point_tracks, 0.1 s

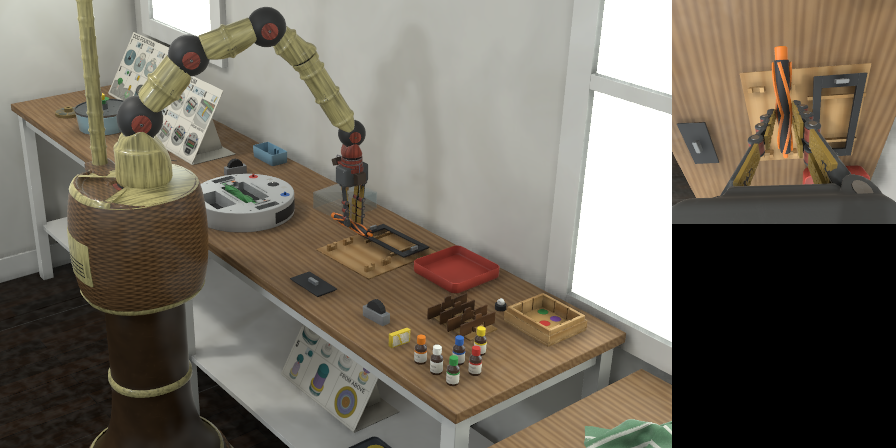R 50 -17 3107, 1 91 42, 79 -26 55, 27. Base. Camera 1400, 0 -91 -42
0: (351.1, 181.5, 3.057)
1: (345.3, 219.6, 3.094)
2: (357.2, 215.7, 3.120)
base: (0.000, 0.000, 0.000)

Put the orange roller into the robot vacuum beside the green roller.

0: (338.9, 171.6, 3.080)
1: (334.3, 209.0, 3.121)
2: (343.5, 206.2, 3.140)
